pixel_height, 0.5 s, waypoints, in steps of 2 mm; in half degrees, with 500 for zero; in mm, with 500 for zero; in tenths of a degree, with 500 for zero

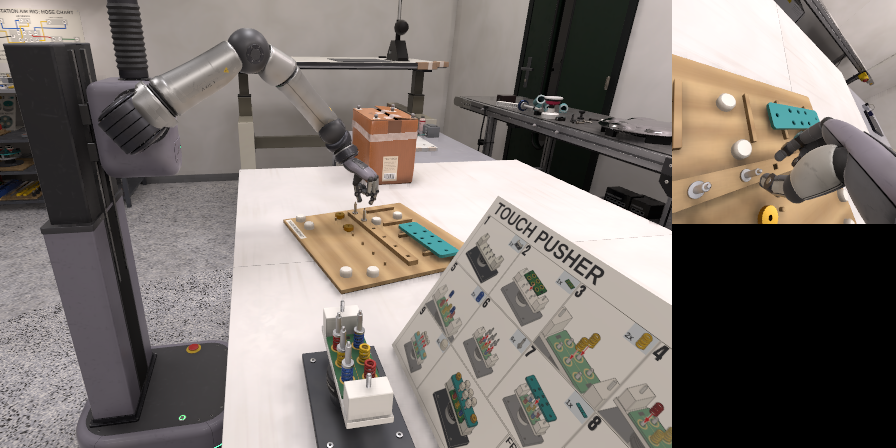R 84 394 1087, 0 100 0, 88 0 -48, 10, tips 13 23 105, 13 56 106, 5 36 62, -8 34 55. Base. Camera 1220, 1 39 92, 100 -2 0

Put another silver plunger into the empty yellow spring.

R364214391500500499501t500500500i500500500m500500499r500500500 B500500500
